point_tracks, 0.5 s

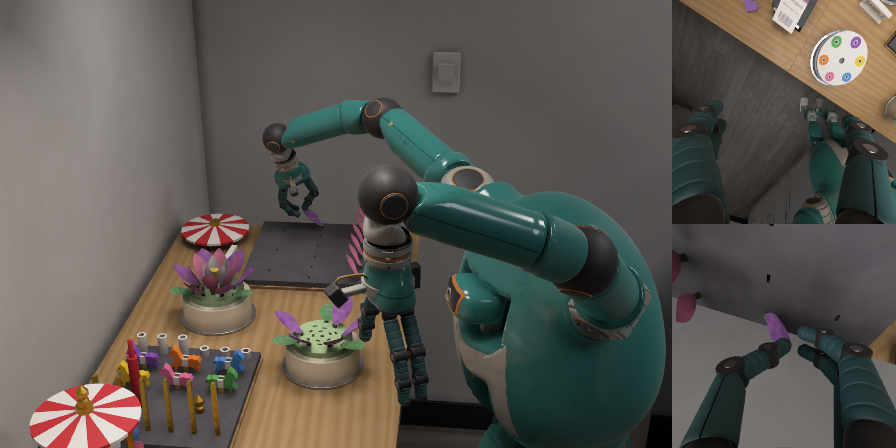R -82 -45 2468, 26 70 67, -95 31 5, 7, tips 0 -1 141, 12 23 147, -12 23 147. L 67 175 1229, 2 90 44, -37 -40 84, 126, tips 0 75 145, 12 -74 147, -12 -74 147. Base. Camera 1148, -2 -89 -45
0: (289.9, 171.6, 2.388)
1: (308.3, 204.0, 2.467)
2: (298.6, 207.2, 2.469)
3: (0.000, -0.001, 0.141)
4: (0.012, 0.023, 0.147)
5: (-0.012, 0.023, 0.147)
10: (386.9, 278.0, 1.176)
11: (364.7, 331.0, 1.291)
12: (411.4, 390.4, 1.168)
13: (0.000, 0.075, 0.145)
14: (0.012, -0.074, 0.147)
15: (-0.012, -0.074, 0.147)
base: (0.000, 0.000, 0.000)

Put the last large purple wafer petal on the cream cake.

0: (297.8, 177.4, 2.406)
1: (315.8, 209.2, 2.486)
2: (306.0, 212.4, 2.487)
5: (-0.012, 0.023, 0.146)
10: (387.0, 277.8, 1.177)
11: (364.9, 330.8, 1.291)
12: (411.6, 390.1, 1.168)
